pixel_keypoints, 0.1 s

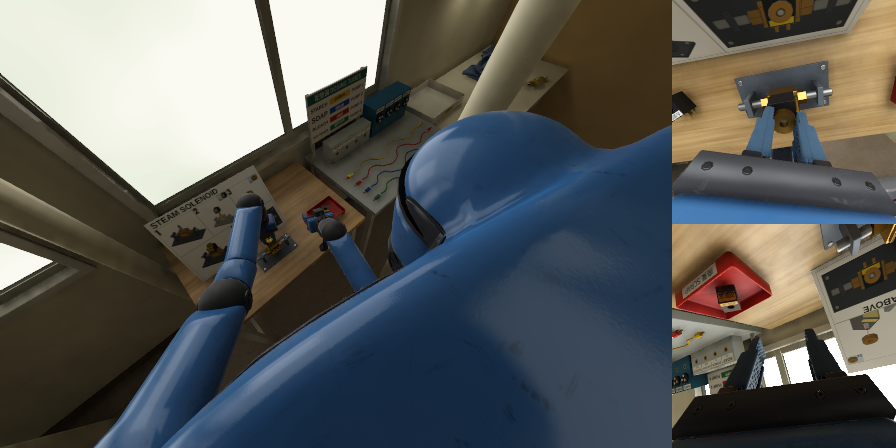R -96 -35 890, -40 -28 87, -90 29 -33, 52. L -263 57 879, 0 52 86, 92 -33 20, 27. Base. Camera 906, 0 -52 -85

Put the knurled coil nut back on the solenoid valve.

R486498500 L424496500440516501426524498 B500500500
